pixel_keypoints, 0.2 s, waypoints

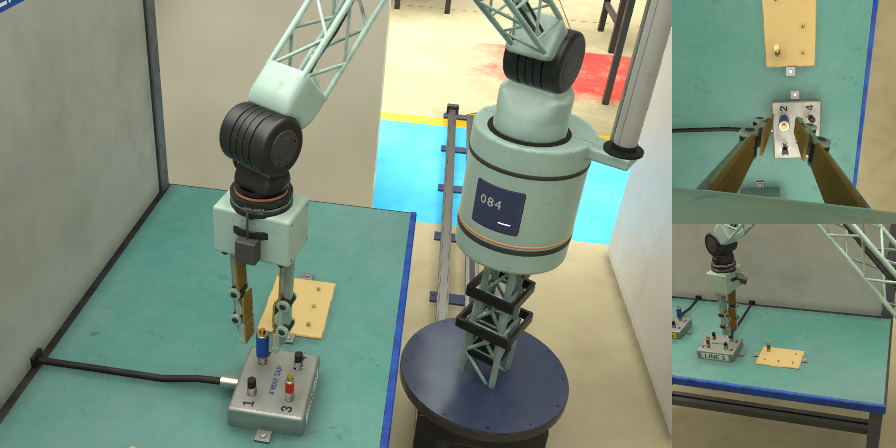R -118 170 1197, -5 85 53, 95 21 -25, 43. Base. Camera 1771, 5 -85 -53

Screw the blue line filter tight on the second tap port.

R426534481408621482444635482 B500500500
